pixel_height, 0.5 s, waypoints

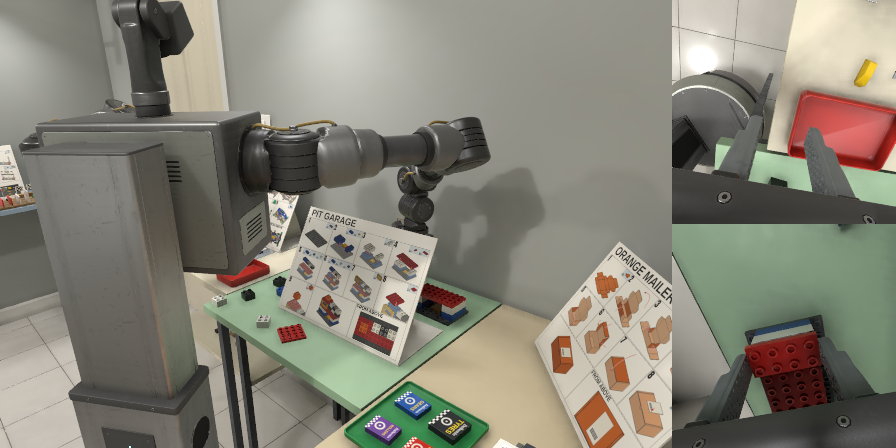R 199 579 1185, 0 100 0, 74 0 68, 63. L -416 545 1339, 1 100 0, 73 -1 68, 41. Base. Camera 652, -1 33 94, 100 4 0

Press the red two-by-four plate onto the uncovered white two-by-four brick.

R414279067499500500490 L208252108 B500500500
